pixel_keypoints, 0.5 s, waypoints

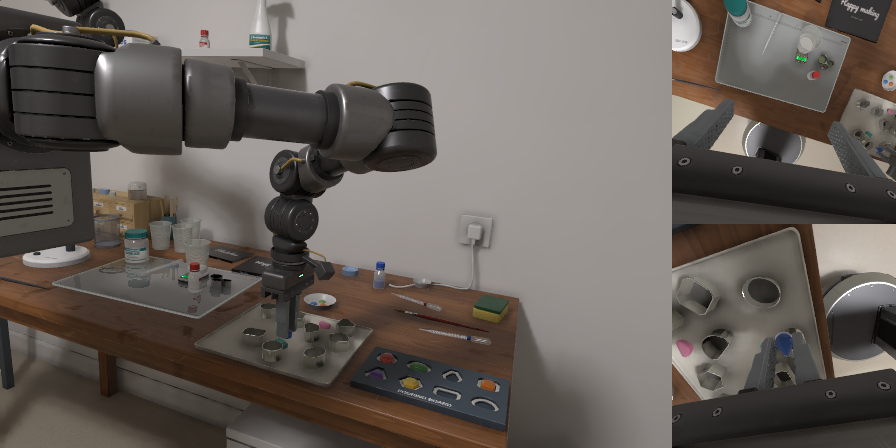R -91 192 844, -6 97 22, -43 17 -88, 20. L -468 -209 1004, 2 89 46, 96 12 -26, 110. Base. Camera 1209, 6 -97 -22

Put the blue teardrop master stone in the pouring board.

R528568476531659465515663490 L276274500 B500500500
